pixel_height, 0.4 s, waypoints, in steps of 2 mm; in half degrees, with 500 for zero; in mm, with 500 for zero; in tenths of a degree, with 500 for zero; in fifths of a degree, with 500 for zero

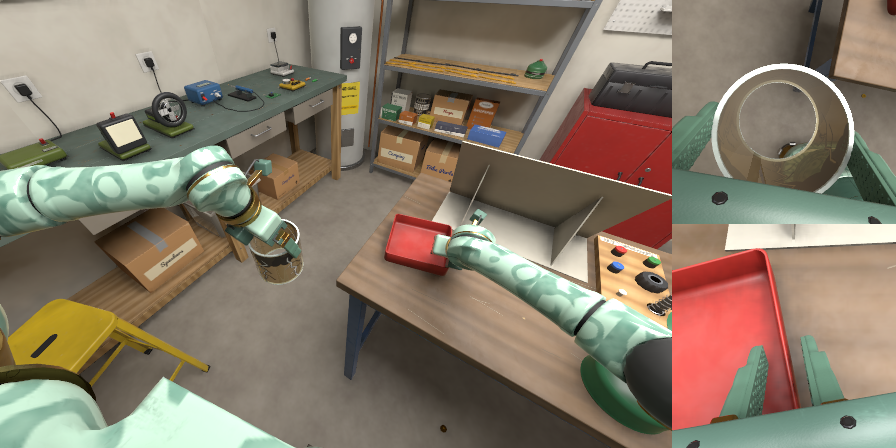R 311 552 454, 22 77 59, 94 -1 -35, 30. L -128 401 362, 21 93 31, 82 0 -57, 103. Base. Head 21 45. Camera 1453, 0 70 71, 100 0 0

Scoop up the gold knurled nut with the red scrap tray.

R447253444501499500500 L273238526500502500490 B500500501
